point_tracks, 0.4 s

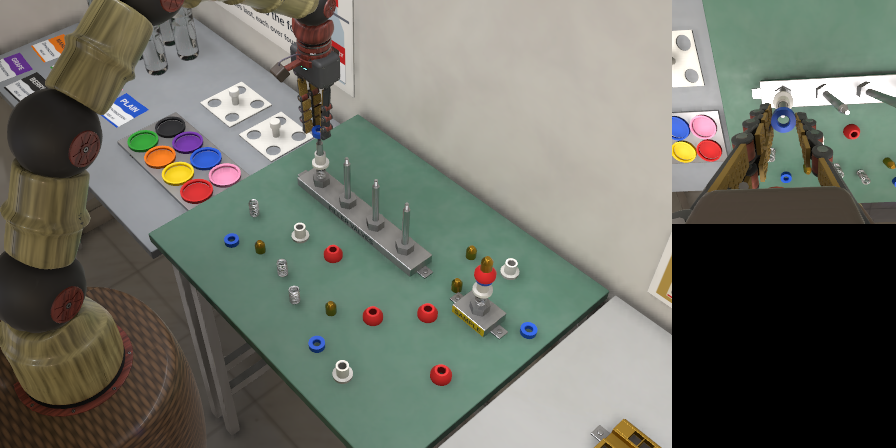R -34 -197 1597, 3 69 73, 64 54 -54, 27. Base. Camera 1203, -3 -69 -73
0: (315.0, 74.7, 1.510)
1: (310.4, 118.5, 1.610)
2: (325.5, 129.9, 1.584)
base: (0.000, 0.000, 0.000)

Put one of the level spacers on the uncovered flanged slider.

0: (315.0, 82.1, 1.521)
1: (314.7, 128.4, 1.614)
2: (321.1, 133.3, 1.603)
